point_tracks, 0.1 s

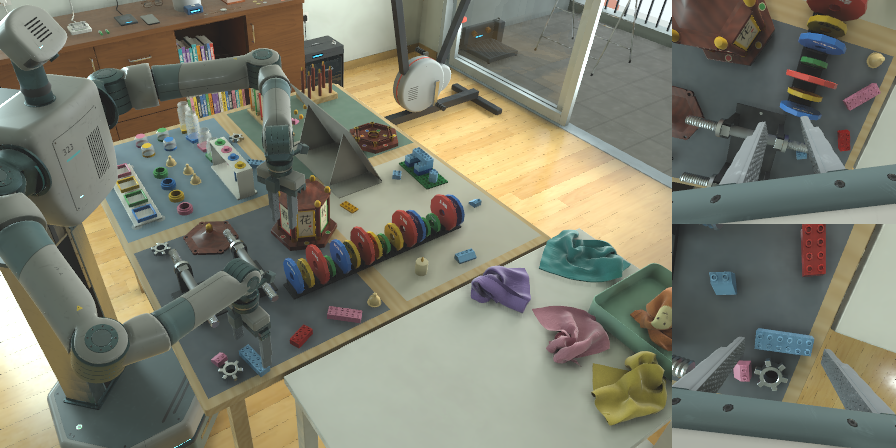R -215 319 1468, 0 77 64, 68 47 -57, 112. L -144 -12 1591, 0 77 64, 82 36 -44, 48. Base. Camera 2024, 0 -77 -64
0: (246.6, 316.1, 1.391)
1: (236.7, 332.2, 1.505)
2: (267.0, 362.6, 1.430)
10: (280.5, 183.7, 1.514)
11: (293.1, 223.2, 1.576)
12: (273.8, 214.5, 1.606)
base: (0.000, 0.000, 0.000)

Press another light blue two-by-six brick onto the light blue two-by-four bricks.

0: (247.4, 321.4, 1.403)
1: (237.2, 337.0, 1.517)
2: (267.8, 367.2, 1.443)
10: (280.5, 183.7, 1.514)
11: (293.0, 223.2, 1.576)
12: (273.8, 214.5, 1.606)
